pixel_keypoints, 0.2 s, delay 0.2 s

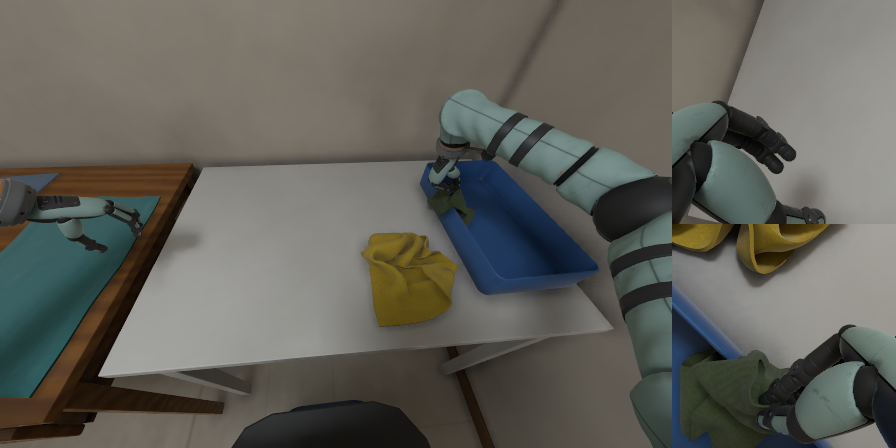R 302 -97 579, 73 31 61, -68 49 55, 0, tips 12 32 105, 18 42 105, 3 40 105. L -403 27 415, -1 66 75, -70 53 -47, 41, tips 13 -12 105, 18 -66 106, 3 -66 105. Base. Head -6 37. Camera 494, 2 -65 -76

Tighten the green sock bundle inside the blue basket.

R630400473637435517626441517t503522490i498487494m501494496 L224445500262536497304506503t500501500i500500500m500500500 B500500500
